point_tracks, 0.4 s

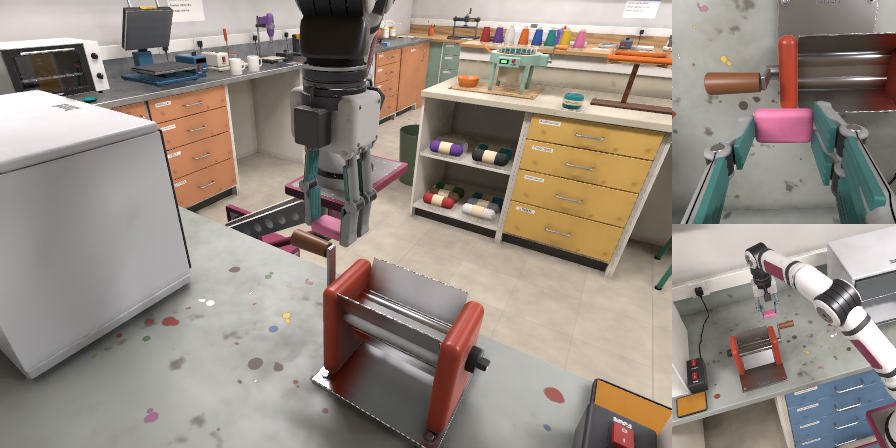R -3 -8 473, -1 87 49, 80 30 -51, 49. Camera 487, 1 -87 -50
0: (333.5, 115.4, 0.414)
1: (309.9, 208.4, 0.491)
2: (356.5, 225.5, 0.455)

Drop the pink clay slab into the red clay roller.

0: (403.4, 147.0, 0.407)
1: (372.1, 238.0, 0.481)
2: (417.8, 254.0, 0.452)
